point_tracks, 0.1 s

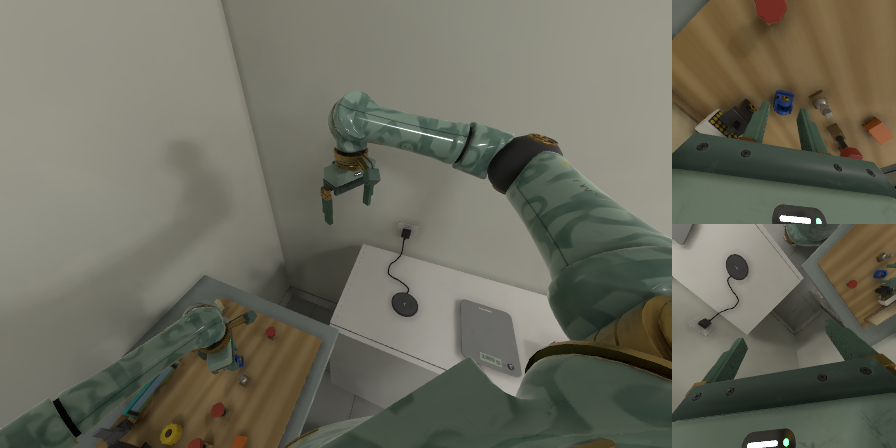R 31 -37 548, 1 75 67, -79 41 -45, 110. L -282 366 615, 1 74 67, 40 61 -68, 39. Base. Camera 1606, 0 -74 -67
0: (349.5, 162.6, 0.468)
1: (367.1, 198.4, 0.577)
2: (326.2, 218.6, 0.519)
10: (216.2, 338.9, 0.534)
11: (232.9, 367.6, 0.594)
12: (231.2, 345.7, 0.635)
base: (0.000, 0.000, 0.000)

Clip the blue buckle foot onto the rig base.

0: (349.5, 162.6, 0.468)
1: (367.1, 198.4, 0.578)
2: (326.2, 218.6, 0.519)
10: (218.5, 341.1, 0.544)
11: (234.8, 369.0, 0.605)
12: (232.8, 347.4, 0.645)
